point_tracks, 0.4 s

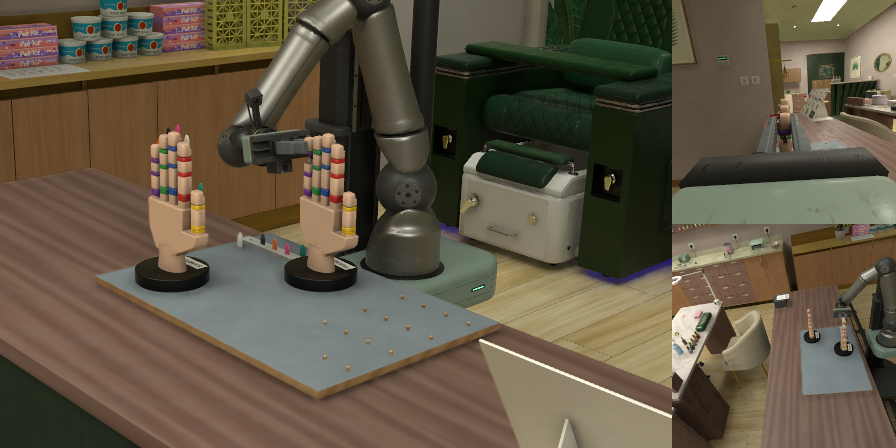R -44 -127 1834, 59 6 -81, -80 16 -57, 18. Base. Camera 670, 3 -95 -30
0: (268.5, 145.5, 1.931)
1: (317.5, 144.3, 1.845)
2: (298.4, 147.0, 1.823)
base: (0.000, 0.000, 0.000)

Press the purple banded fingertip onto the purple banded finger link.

0: (268.5, 154.2, 1.936)
1: (313.0, 155.1, 1.845)
2: (302.8, 156.5, 1.834)
